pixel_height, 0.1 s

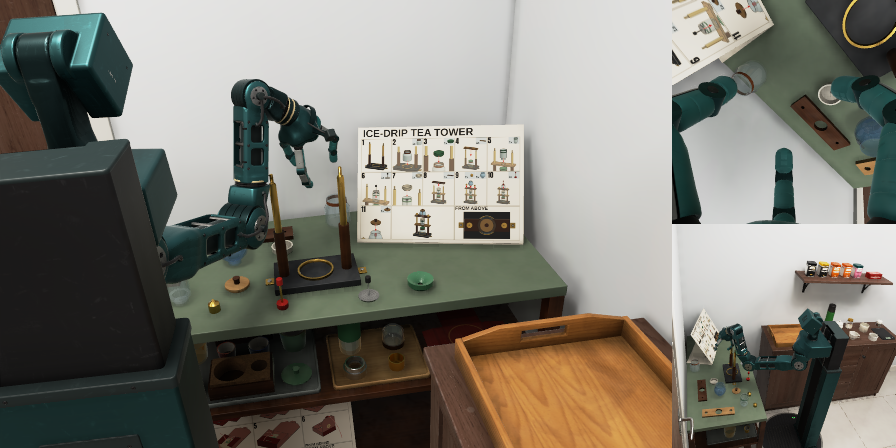R -90 492 1202, 16 94 31, -92 25 -30, 89, tips 0 -53 152, 46 26 152, -46 26 152. Base. Camera 743, -3 47 88, 100 7 0

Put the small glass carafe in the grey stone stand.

R311166249500499498501t500500500i500500500m500500500 B500500500
